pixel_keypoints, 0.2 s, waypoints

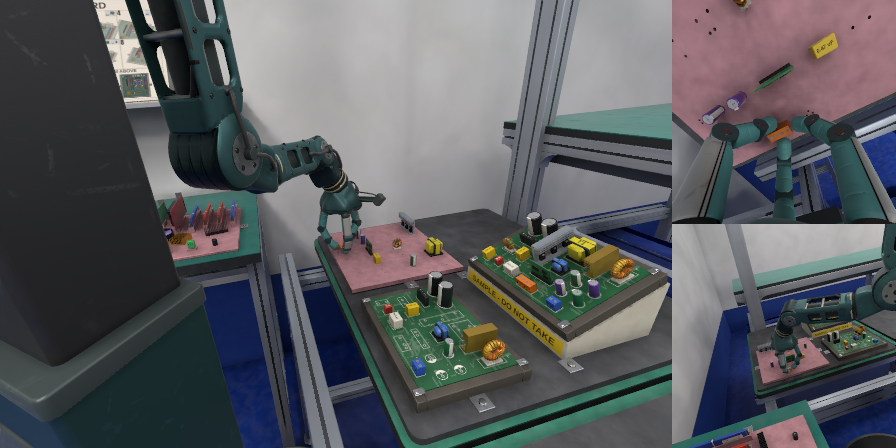R 17 50 773, 6 92 40, -72 32 -62, 21, tips 0 -19 152, 16 9 152, -17 10 152. Base. Camera 334, -6 -91 -40

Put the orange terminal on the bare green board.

R503462502513526505499537499t500502500i499500500m500500500 B500500500
